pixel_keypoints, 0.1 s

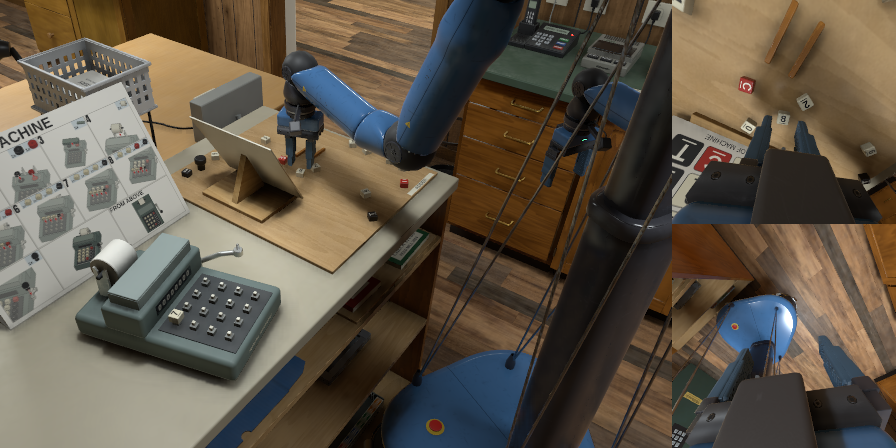R 532 -115 1398, -2 79 62, 88 -27 38, 94. L -81 -148 1387, -3 79 62, 96 18 -19, 34. Base. Camera 1636, 3 -79 -62

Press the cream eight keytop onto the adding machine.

R739358500 L464335501475407501453402501 B500500500
